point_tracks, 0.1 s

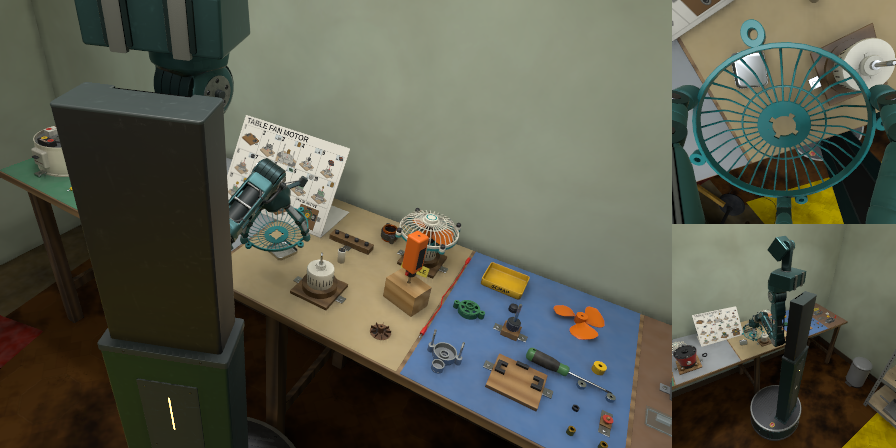R -163 9 1347, -2 73 69, 7 69 -72, 148, tips 0 -93 146, 82 47 145, -82 47 145. Base. Camera 1747, 7 -82 -56
0: (271.6, 192.4, 1.265)
1: (275.4, 205.9, 1.408)
2: (274.3, 248.8, 1.286)
3: (0.000, -0.093, 0.146)
4: (0.082, 0.047, 0.145)
5: (-0.082, 0.047, 0.145)
base: (0.000, 0.000, 0.000)

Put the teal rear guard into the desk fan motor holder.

0: (283.3, 192.0, 1.251)
1: (291.5, 207.2, 1.393)
2: (281.2, 249.3, 1.268)
3: (0.000, -0.080, 0.151)
4: (0.063, 0.035, 0.153)
5: (-0.063, 0.035, 0.153)
